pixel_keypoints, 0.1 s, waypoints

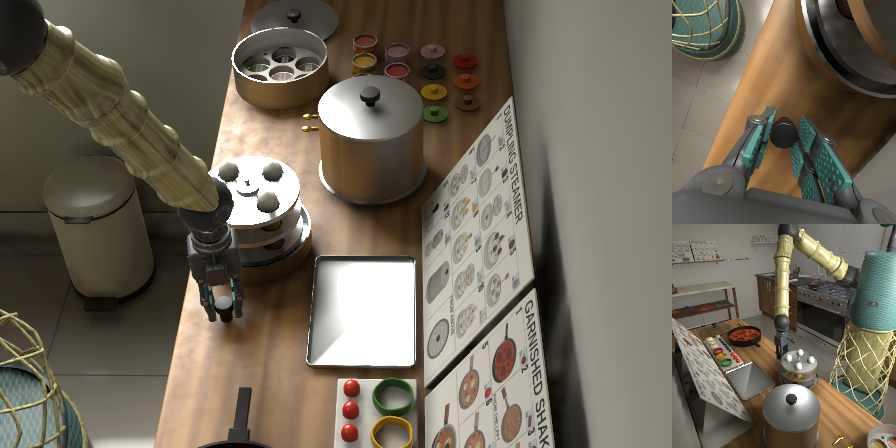R -191 132 1751, 5 71 70, 99 -15 8, 31. Camera 1348, -5 -72 -70

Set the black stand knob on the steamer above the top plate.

R377529492381604493392601491
